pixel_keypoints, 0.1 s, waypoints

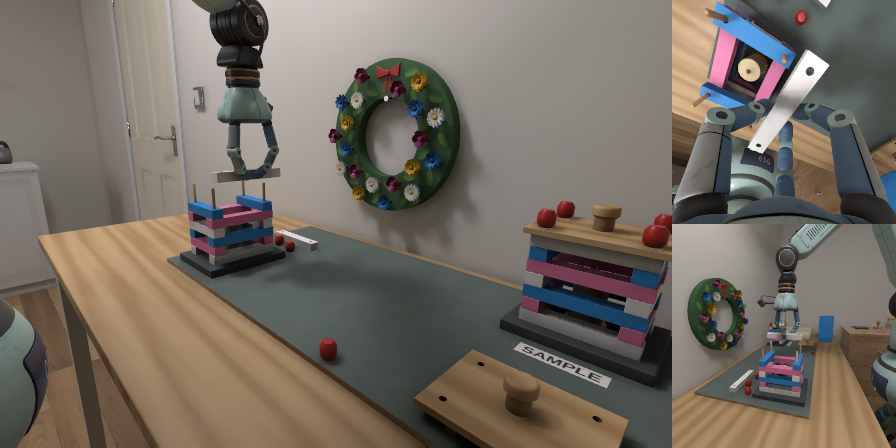R -164 -97 697, 0 96 26, 70 19 -69, 22, tips 0 -24 147, 13 10 144, -12 10 145. Base. Camera 283, 1 -97 -25

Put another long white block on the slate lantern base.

R408322501409421494416423509t500508497i498496498m503496498 B500500500
